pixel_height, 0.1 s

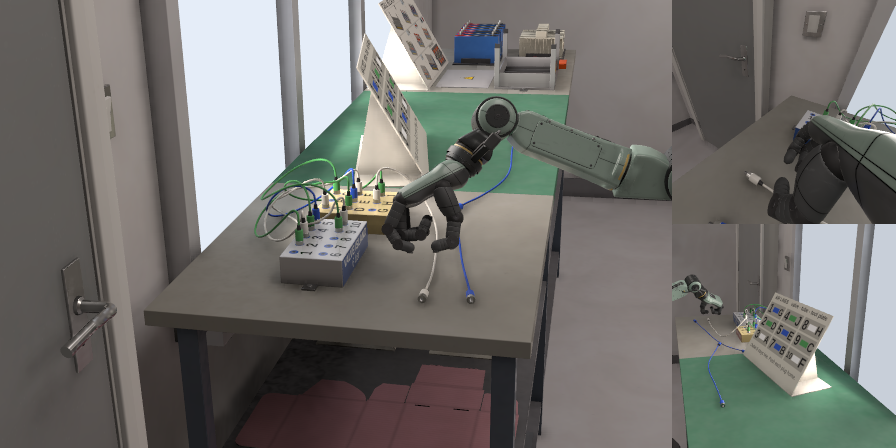R 121 616 1487, -3 89 -46, -100 0 7, 13, tips 22 34 128, 23 79 130, 8 52 89, -14 49 79. Base. Camera 673, -1 35 94, 100 4 0

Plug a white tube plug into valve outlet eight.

R422261047497501501501t500500500m500500500r500500499 B500500500
